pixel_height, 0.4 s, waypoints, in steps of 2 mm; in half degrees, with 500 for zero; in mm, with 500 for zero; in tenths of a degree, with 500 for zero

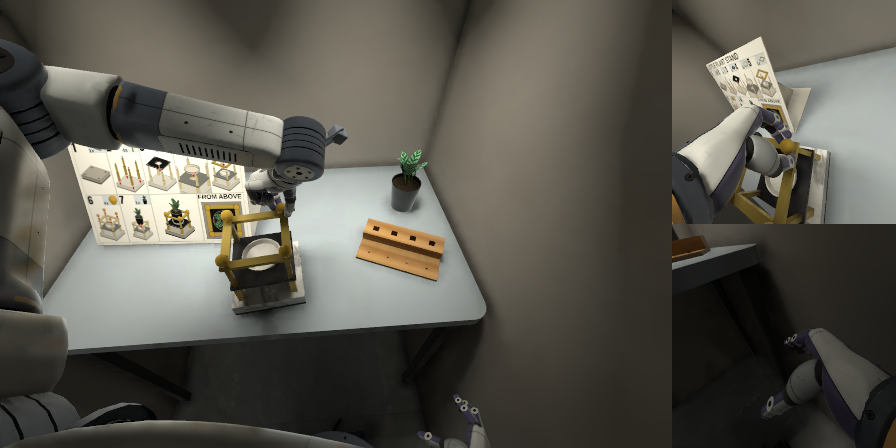R 237 757 88, -40 70 59, 83 0 56, 96, tips 15 -12 123, 21 106 124, 4 106 125, -13 107 122, -28 104 102. L -117 421 422, 0 100 0, 74 0 -67, 23, tips 15 -28 124, 24 -66 125, 6 -65 126, -10 -41 66, -21 -39 59. Base. Camera 1429, 0 75 66, 100 0 0

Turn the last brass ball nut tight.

Rt500500500i500500500r500500500 L280206504500500500478t503473490i498514496m499515494r500500497l500500497 B500500500
